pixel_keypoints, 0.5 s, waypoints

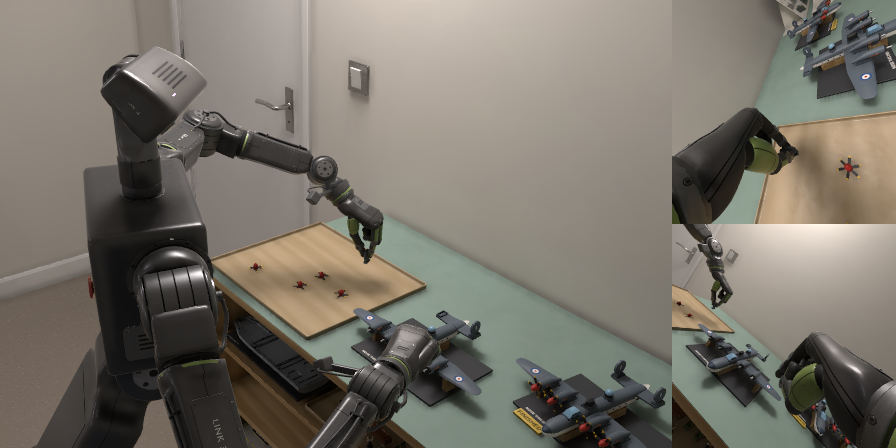R 134 237 1334, 28 42 86, 36 -88 31, 0, tips 21 44 80, 18 48 124, 6 44 74, -10 40 66, -22 38 59. L 74 67 1807, 8 91 41, -93 -8 36, 0, tips 15 -39 124, 16 -53 125, 6 -44 65, -9 -41 57, -21 -40 52. Base. Camera 969, 1 -89 -45

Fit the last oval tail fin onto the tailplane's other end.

R562671500574708500578692500t500500500i499500500m500500501r500500500l500500500 L573490438569562441577565438t501488495i502511495m500499497r499497498l500498498 B500500500
